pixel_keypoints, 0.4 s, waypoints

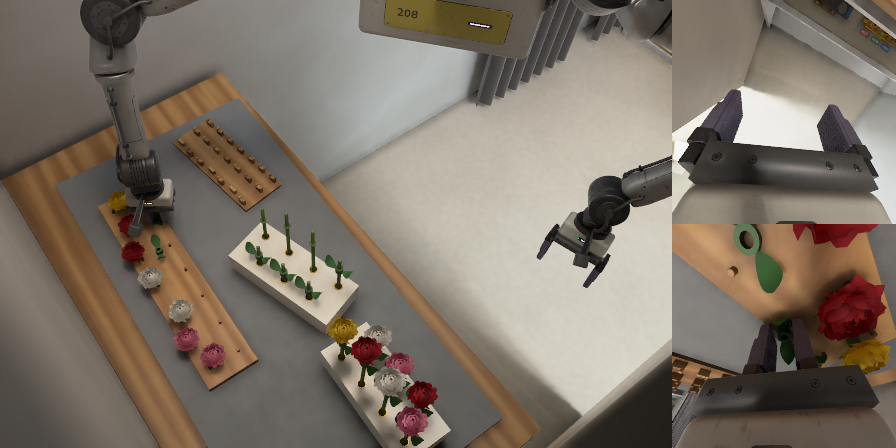R -404 -21 1503, -3 53 85, -100 3 -5, 23. L 470 83 1351, -23 73 65, -79 -53 31, 94. Base. Camera 2131, 2 -54 -84

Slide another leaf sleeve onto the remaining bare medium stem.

R311438501331484500315485501 L756495500703537500753582500 B500500500
